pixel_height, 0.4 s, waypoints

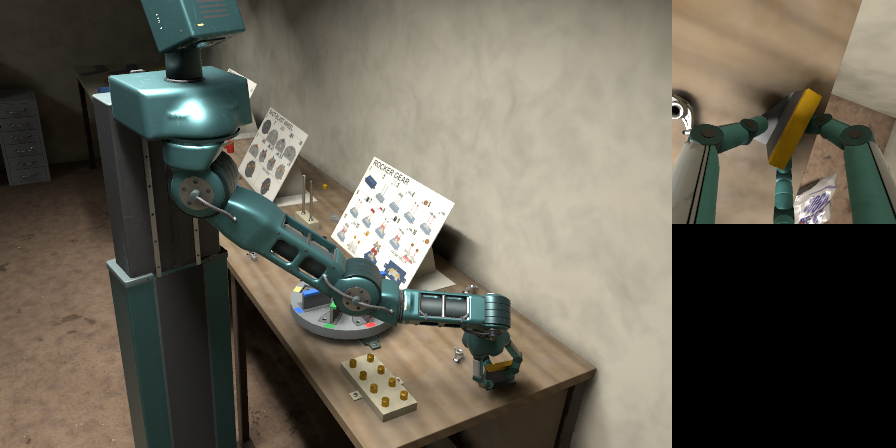R 378 840 1043, 35 93 11, 30 0 -95, 40, tips 0 -29 152, 24 14 153, -24 14 153. Base. Camera 878, 1 42 91, 100 -3 0

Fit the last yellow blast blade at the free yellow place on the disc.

R494372038500500500484t500509500i492495500m508495500 B500500500
